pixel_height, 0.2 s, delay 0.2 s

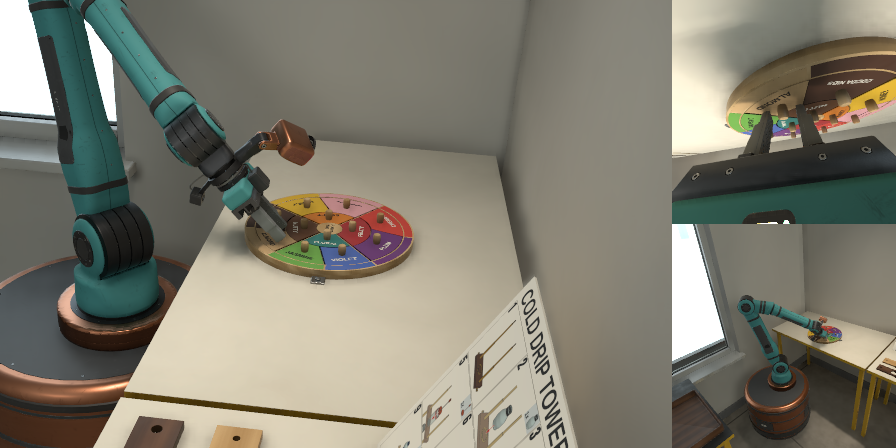R -68 652 1269, 65 76 0, 0 0 100, 33. Base. Camera 687, 2 45 89, 100 -6 0

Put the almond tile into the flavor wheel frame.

R277224043500500500501 B500500500
